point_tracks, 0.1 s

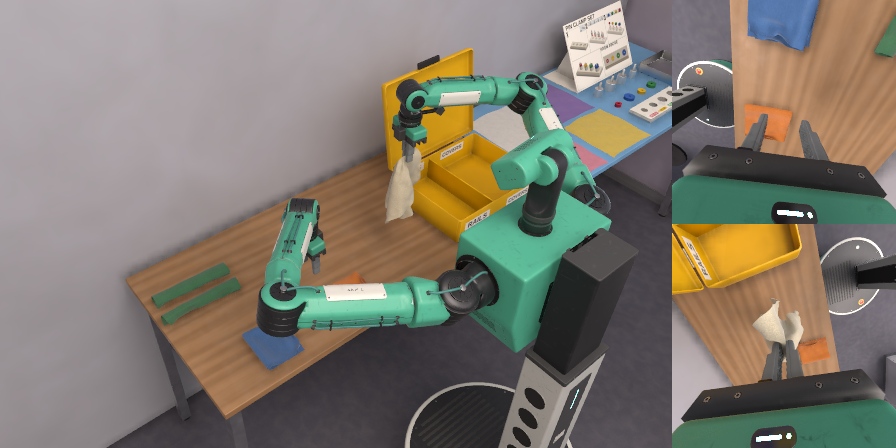R 213 -202 1921, 2 74 67, 49 58 -65, 7. L -74 114 1839, 6 70 71, -61 -53 58, 47. Base. Camera 1519, -1 -74 -67
0: (409.0, 121.4, 1.840)
1: (404.0, 153.1, 1.930)
2: (409.1, 157.8, 1.912)
10: (305.3, 233.9, 1.754)
11: (302.4, 256.3, 1.859)
12: (316.3, 269.8, 1.820)
base: (0.000, 0.000, 0.000)

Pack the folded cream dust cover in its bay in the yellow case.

0: (408.6, 121.2, 1.840)
1: (404.3, 152.9, 1.930)
2: (408.0, 157.4, 1.913)
10: (303.5, 232.9, 1.753)
11: (303.3, 254.0, 1.860)
12: (317.1, 267.3, 1.821)
